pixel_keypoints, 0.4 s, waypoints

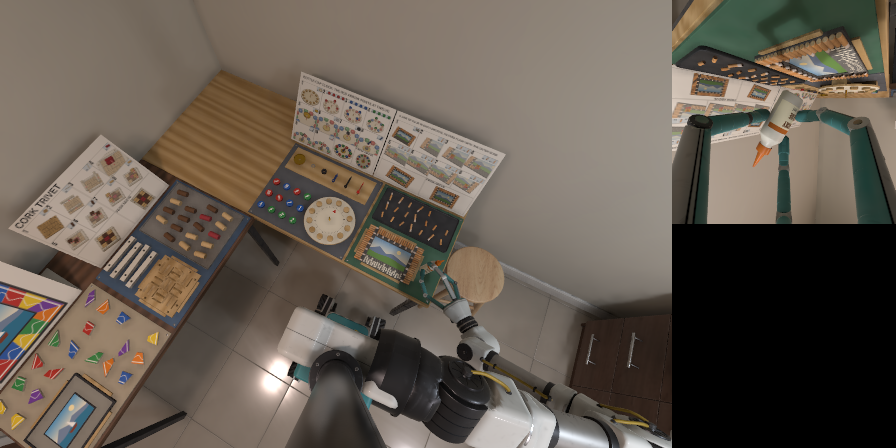R 329 156 1074, -36 -73 58, -87 4 -50, 36, tips 0 -28 199, 20 12 199, -20 11 199. Camera 1178, -1 -36 -93

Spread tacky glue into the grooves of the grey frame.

R611614545599568533589573556t500507498i498494499m501496499
